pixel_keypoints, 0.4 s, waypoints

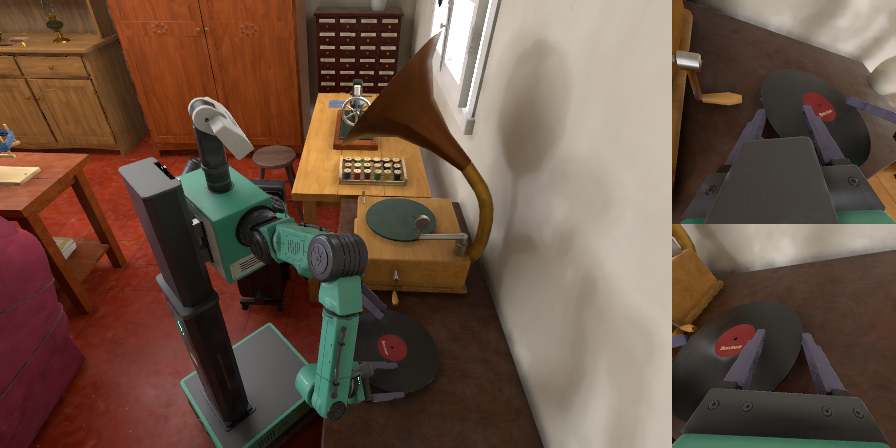R 142 377 909, 82 19 55, 16 84 -52, 55. L 127 245 1071, 72 69 -10, -26 13 -96, 55. Camera 1657, 0 -79 -62

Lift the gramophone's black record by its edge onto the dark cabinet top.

R519742518553716515559760521 L513592512540643515544630507
